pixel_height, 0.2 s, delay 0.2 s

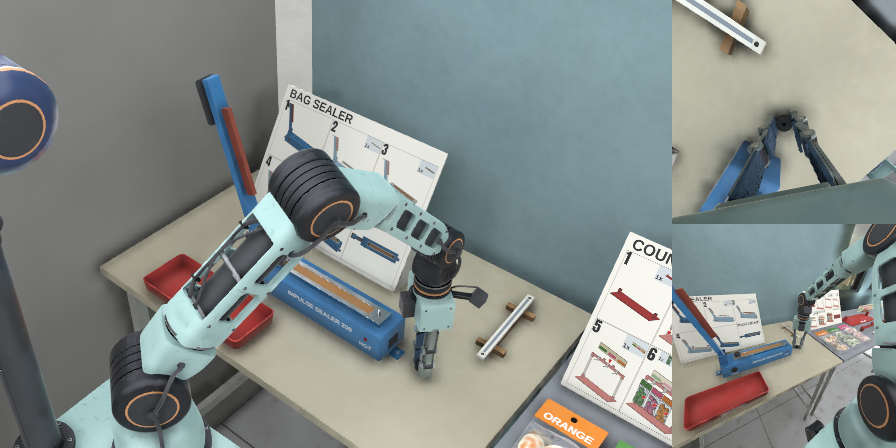R 174 1120 1017, 0 100 0, 15 0 -99, 25. Base. Camera 1143, 1 62 78, 100 -1 0

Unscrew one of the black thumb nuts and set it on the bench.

R422359023500500500512
